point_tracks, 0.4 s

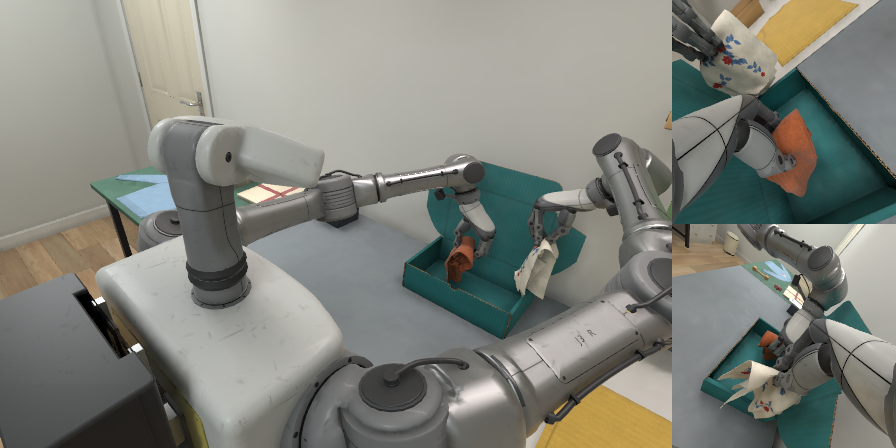R 474 37 894, -7 83 56, -73 -43 54, 0, tips 16 38 135, 25 51 135, 9 53 136, -11 51 132. L 351 80 1051, -16 77 62, -71 -53 47, 19, tips 15 -31 135, 25 -68 136, 7 -62 136, -12 -60 132. Base. Camera 724, 1 -86 -51
0: (560.0, 194.0, 0.827)
1: (543.9, 241.0, 0.889)
2: (535.1, 237.1, 0.900)
3: (0.016, 0.038, 0.135)
4: (0.025, 0.051, 0.135)
5: (0.009, 0.053, 0.136)
6: (-0.011, 0.051, 0.132)
10: (481.5, 218.0, 0.977)
11: (457.9, 248.3, 1.060)
12: (470.1, 256.3, 1.042)
13: (0.015, -0.031, 0.135)
14: (0.025, -0.068, 0.136)
15: (0.007, -0.062, 0.136)
16: (-0.012, -0.060, 0.132)
base: (0.000, 0.000, 0.000)

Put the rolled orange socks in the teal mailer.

0: (559.8, 193.9, 0.827)
1: (543.7, 240.9, 0.889)
2: (535.0, 237.0, 0.899)
3: (0.021, 0.074, 0.119)
4: (0.019, 0.033, 0.126)
5: (0.006, 0.041, 0.130)
6: (-0.011, 0.052, 0.132)
10: (466.1, 231.5, 1.022)
11: (446.9, 261.0, 1.102)
12: (454.1, 265.9, 1.091)
13: (0.016, -0.034, 0.134)
15: (0.007, -0.061, 0.135)
16: (-0.012, -0.059, 0.131)
